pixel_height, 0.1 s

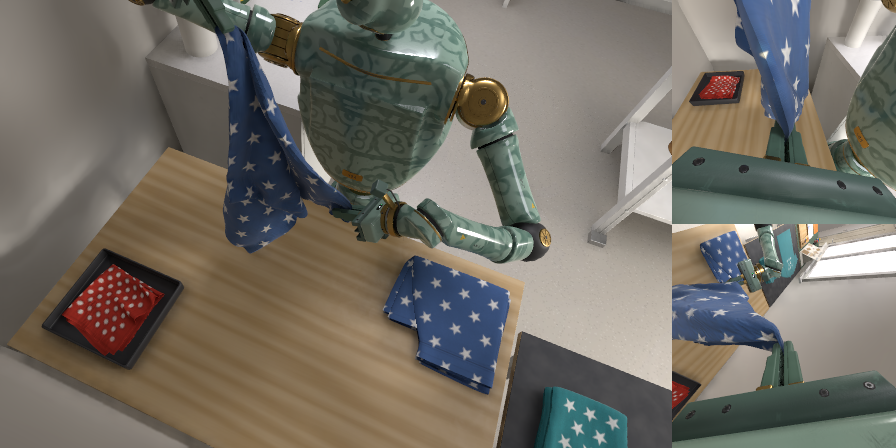R -149 403 571, 55 49 -67, 47 -85 -24, 3. L 46 765 476, -76 50 41, 56 19 81, 3. Base. Camera 1090, 4 86 50, 100 -5 0

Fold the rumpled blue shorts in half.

R213024683502512498499 L351207354487493496497 B500500500
